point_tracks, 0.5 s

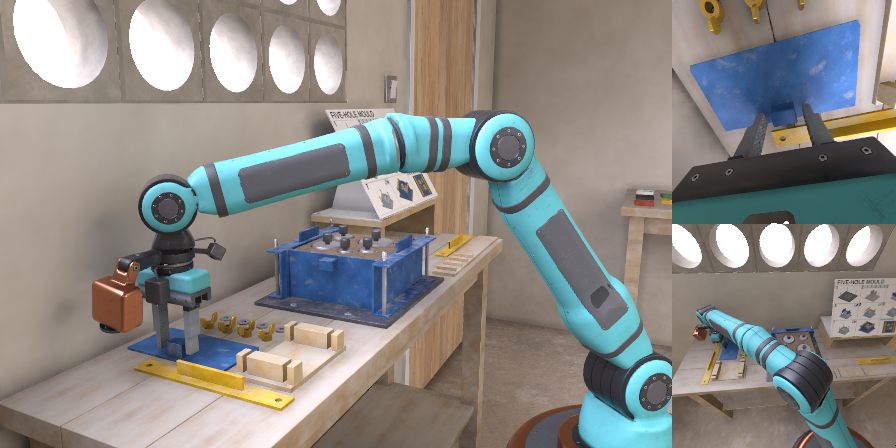R -252 188 932, 1 98 20, 88 9 -47, 50. Camera 385, -1 -98 -20
0: (171.6, 268.3, 0.908)
1: (160.2, 337.2, 0.949)
2: (193.4, 345.1, 0.916)

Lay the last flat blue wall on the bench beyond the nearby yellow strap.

0: (172.9, 242.5, 0.903)
1: (161.2, 312.8, 0.943)
2: (194.7, 319.9, 0.911)
